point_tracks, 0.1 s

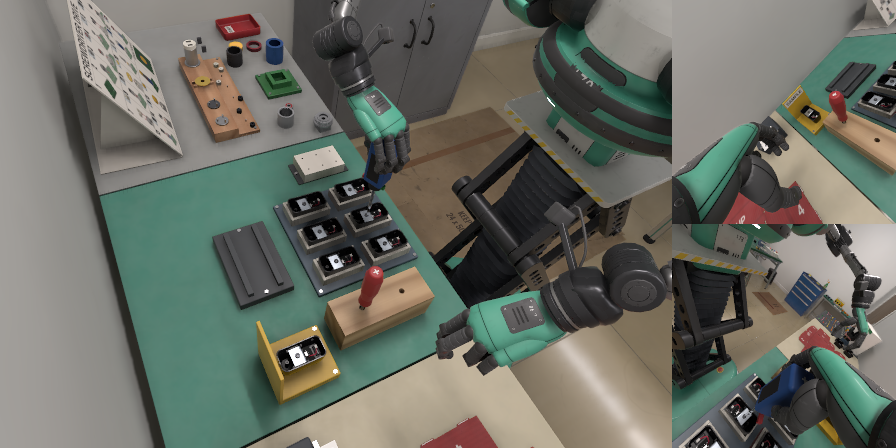R 88 -125 834, 0 63 78, 72 54 -44, 36, tips 12 21 124, 21 71 125, 4 73 125, -14 66 122, -27 67 109. L 185 163 623, -11 57 82, 97 -10 20, 54, tips 15 -12 124, 23 -81 125, 6 -81 126, -10 -40 66, -21 -40 59. Base. Camera 1584, 11 -59 -80
0: (388.8, 100.8, 0.741)
1: (371.6, 148.3, 0.847)
2: (394.7, 162.7, 0.822)
3: (0.012, 0.021, 0.124)
4: (0.021, 0.071, 0.125)
5: (0.004, 0.073, 0.125)
6: (-0.014, 0.066, 0.122)
7: (-0.027, 0.067, 0.109)
10: (506.4, 304.9, 0.525)
11: (493.6, 337.3, 0.631)
12: (444.7, 345.3, 0.616)
13: (0.015, -0.012, 0.124)
14: (0.023, -0.081, 0.125)
15: (0.006, -0.081, 0.126)
16: (-0.010, -0.040, 0.066)
17: (-0.021, -0.040, 0.059)
base: (0.000, 0.000, 0.000)

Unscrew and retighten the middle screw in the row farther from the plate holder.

0: (388.6, 99.3, 0.740)
1: (375.0, 149.2, 0.842)
2: (391.0, 160.1, 0.823)
3: (0.017, 0.062, 0.108)
4: (0.020, 0.047, 0.118)
5: (0.004, 0.058, 0.120)
6: (-0.013, 0.062, 0.121)
10: (506.7, 304.8, 0.524)
11: (493.8, 337.2, 0.630)
12: (444.8, 345.3, 0.615)
17: (-0.021, -0.040, 0.060)
